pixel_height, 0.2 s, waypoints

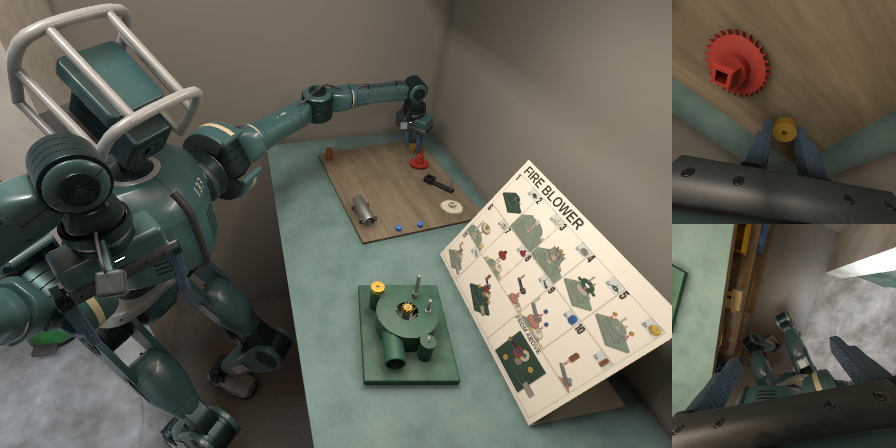R -252 430 320, -1 100 0, -73 0 -68, 110. L 263 700 1181, 14 98 13, -75 1 66, 27. Base. Camera 733, 0 67 75, 100 -1 0

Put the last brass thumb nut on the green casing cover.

R138305303500499500500 L414137062501499501473 B500500500
